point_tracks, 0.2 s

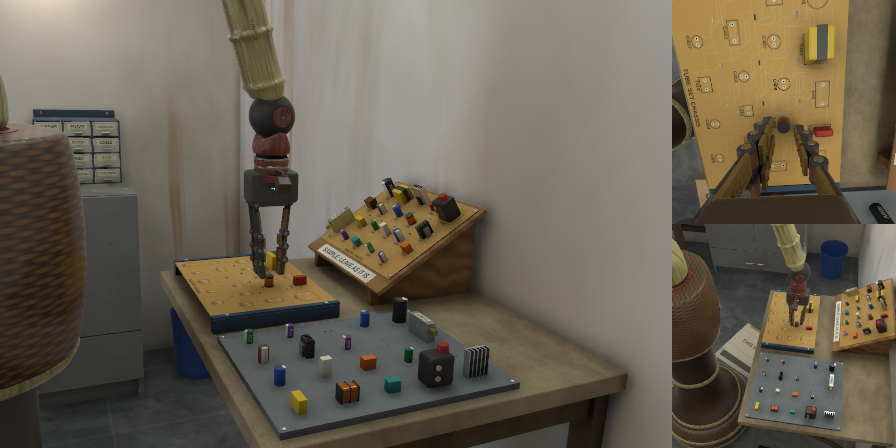R -125 76 1177, -4 97 23, 92 -6 40, 27. Camera 412, 4 -97 -23
0: (269.9, 201.2, 1.149)
1: (257.1, 264.5, 1.167)
2: (280.8, 262.5, 1.186)

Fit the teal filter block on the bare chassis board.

0: (277.0, 184.2, 1.117)
1: (264.2, 249.2, 1.138)
2: (287.6, 248.2, 1.150)
